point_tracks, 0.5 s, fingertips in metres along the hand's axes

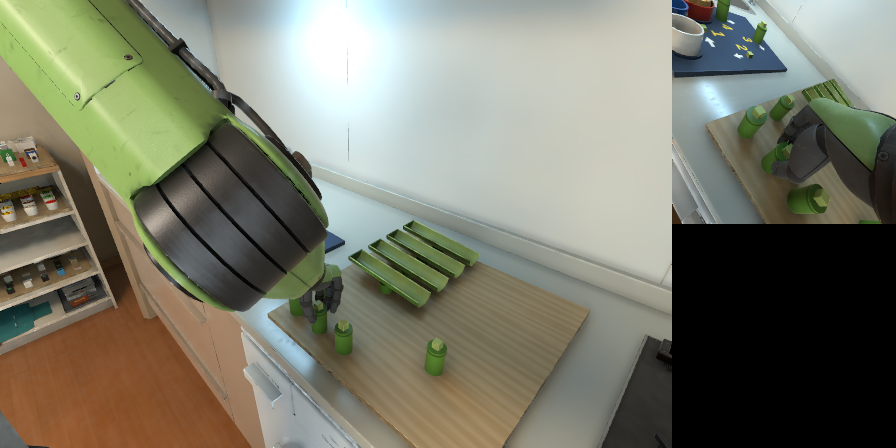R -36 164 687, 3 88 48, 36 -45 81, 24, tips 15 27 124, 21 66 125, 4 67 125, -12 60 122. Base. Camera 532, -3 -88 -48
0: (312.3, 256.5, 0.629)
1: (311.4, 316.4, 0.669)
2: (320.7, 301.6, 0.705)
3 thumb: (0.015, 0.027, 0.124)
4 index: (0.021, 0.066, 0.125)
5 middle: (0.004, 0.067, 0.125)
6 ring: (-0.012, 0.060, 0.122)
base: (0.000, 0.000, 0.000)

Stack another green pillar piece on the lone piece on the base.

0: (307.3, 230.8, 0.619)
1: (310.4, 292.5, 0.659)
2: (316.9, 283.5, 0.683)
3 thumb: (0.017, 0.054, 0.115)
4 index: (0.020, 0.048, 0.120)
5 middle: (0.005, 0.056, 0.122)
